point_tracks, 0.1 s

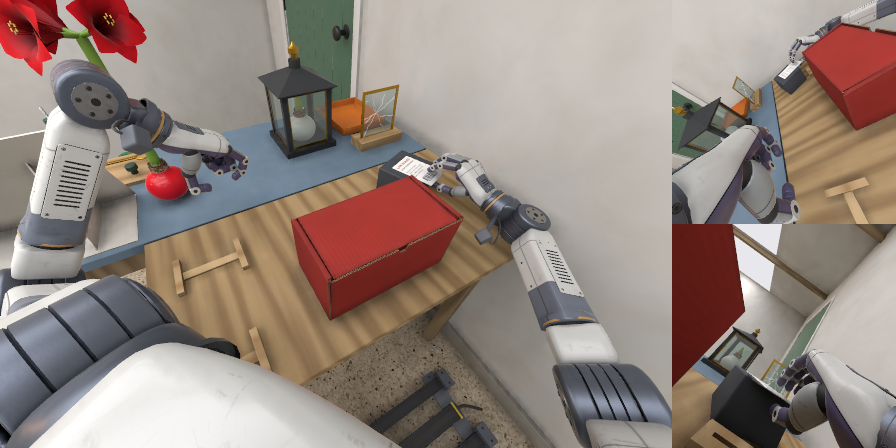R 253 -121 665, -53 -21 82, -28 -87 -40, 26, tips 15 26 124, 21 67 125, 4 68 125, -13 67 122, -28 70 109. L -222 -75 513, 0 67 74, -78 46 -42, 25, tips 16 -19 107, 17 -75 107, 6 -43 74, -10 -40 66, -21 -39 59. Base. Head 32 47. Camera 1286, 0 -68 -74
0: (480.6, 178.8, 0.567)
1: (435.2, 183.9, 0.674)
2: (432.9, 166.9, 0.656)
3: (0.015, 0.026, 0.124)
4: (0.021, 0.067, 0.125)
5: (0.004, 0.068, 0.125)
6: (-0.013, 0.067, 0.122)
7: (-0.028, 0.070, 0.109)
10: (198.6, 127.8, 0.424)
11: (211.3, 189.8, 0.504)
12: (233.1, 180.7, 0.522)
13: (0.016, -0.019, 0.107)
14: (0.017, -0.075, 0.107)
15: (0.006, -0.043, 0.074)
16: (-0.010, -0.040, 0.066)
17: (-0.021, -0.039, 0.059)
base: (0.000, 0.000, 0.000)
head: (0.550, 0.828)

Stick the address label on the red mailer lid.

0: (480.6, 178.9, 0.567)
1: (435.0, 182.5, 0.673)
2: (433.2, 168.7, 0.658)
3: (0.015, 0.031, 0.124)
4: (0.021, 0.062, 0.125)
5: (0.004, 0.064, 0.125)
6: (-0.013, 0.061, 0.122)
7: (-0.028, 0.065, 0.109)
13: (0.016, -0.019, 0.106)
16: (-0.010, -0.040, 0.065)
head: (0.548, 0.827)
